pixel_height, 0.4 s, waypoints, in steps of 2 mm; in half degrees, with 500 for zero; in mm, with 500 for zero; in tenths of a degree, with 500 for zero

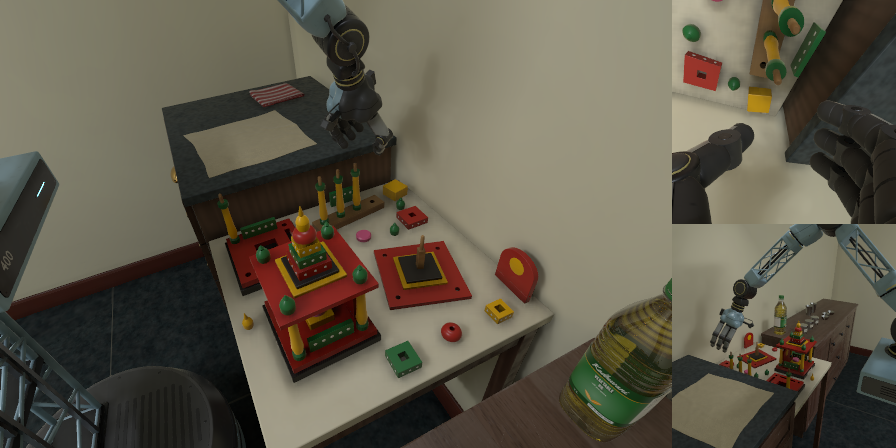R 39 403 805, 16 92 36, -73 -14 67, 61, tips 0 -43 176, 30 41 178, 0 41 178, -30 41 178. Base. Camera 1364, -4 63 77, 100 7 0

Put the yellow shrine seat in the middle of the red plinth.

R389144463505498495501t500500500i500500500m500500500r500501500 B500500500
